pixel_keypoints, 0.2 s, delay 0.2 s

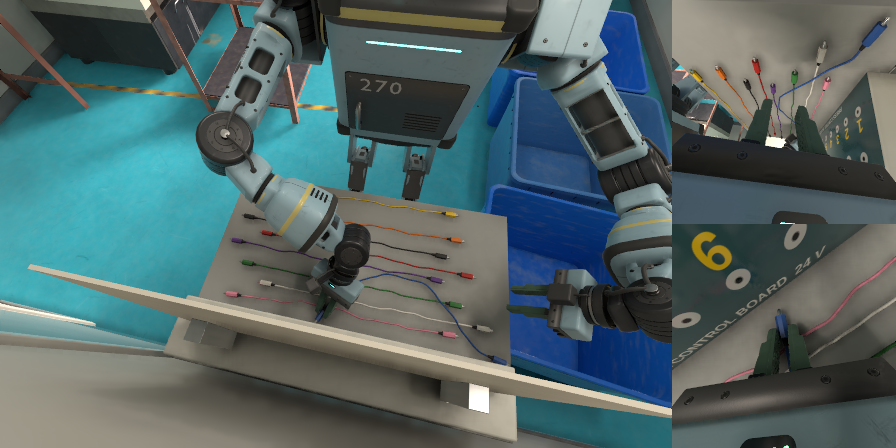R -30 206 731, -31 78 55, -81 -52 28, 13. L 365 153 615, -50 14 86, -42 83 -38, 30. Base. Camera 765, -3 -43 -90

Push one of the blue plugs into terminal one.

R519544451512608451504602449 L750618499676628499681594499
